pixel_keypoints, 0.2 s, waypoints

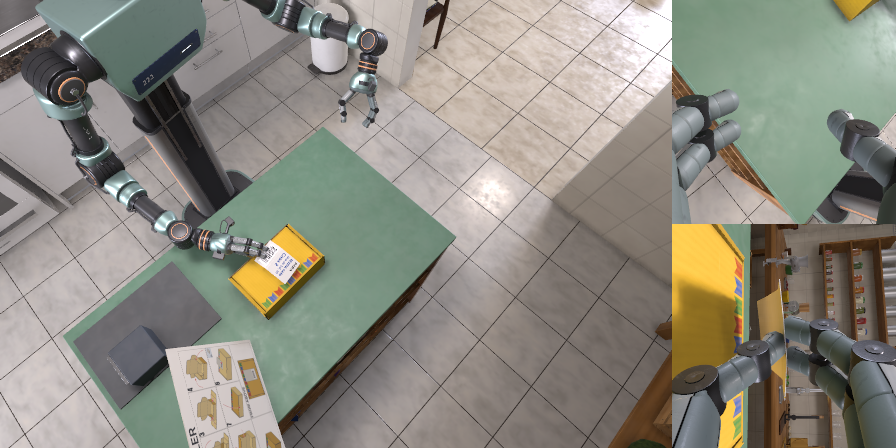R -213 83 1175, 98 21 2, 10 -35 -93, 0, tips 0 -6 145, 12 6 146, -12 6 146. L 63 -337 1314, -21 90 37, -95 -10 -31, 59, tips 0 39 146, 12 -38 146, -12 -38 147. Base. Camera 1251, -1 -41 -91

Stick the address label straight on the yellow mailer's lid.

R383524505421547499421545498t500510495i500490495m500490495 L527287500506341499531347501t500500500i500499500m500500500 B500500500
